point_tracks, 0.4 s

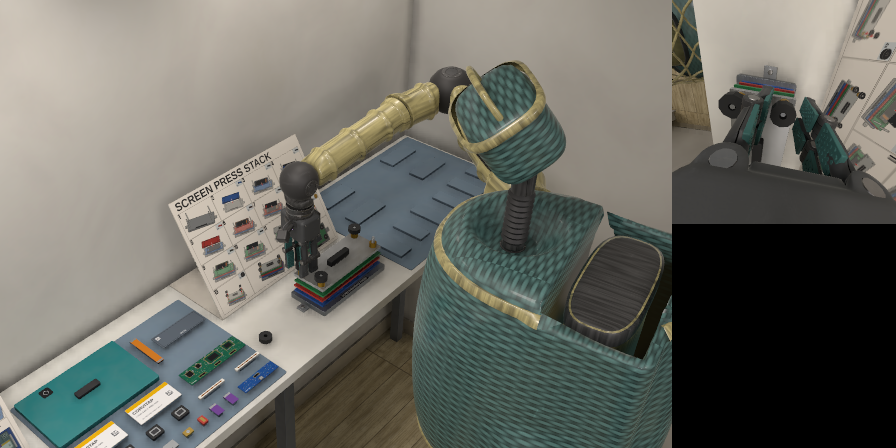R -82 91 1902, 0 80 60, -68 -44 59, 37. Base. Camera 1306, 1 -81 -59
0: (299.3, 220.7, 1.831)
1: (308.4, 267.3, 1.885)
2: (292.5, 256.0, 1.919)
base: (0.000, 0.000, 0.000)

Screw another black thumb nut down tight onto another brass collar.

0: (299.2, 220.8, 1.830)
1: (312.8, 261.6, 1.902)
2: (288.5, 261.5, 1.902)
